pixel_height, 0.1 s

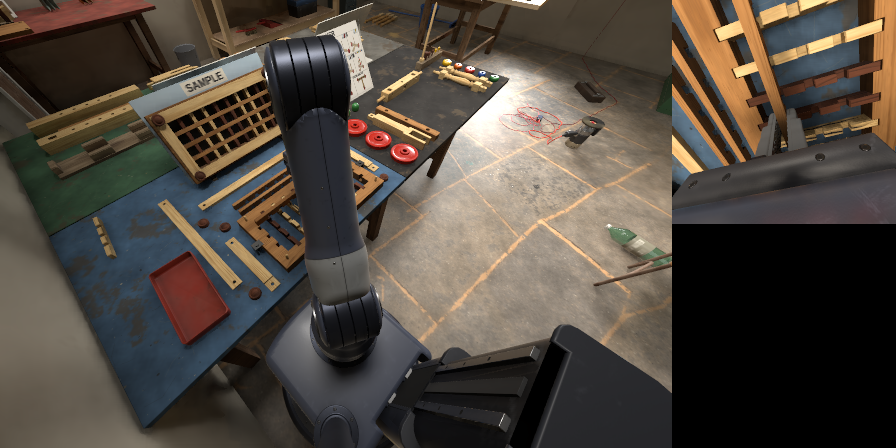R -105 594 562, 0 100 0, 74 0 -67, 11. Base. Head -46 56. Camera 664, 0 83 56, 100 0 0

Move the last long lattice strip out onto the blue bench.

R298177088500500500489 B500500500
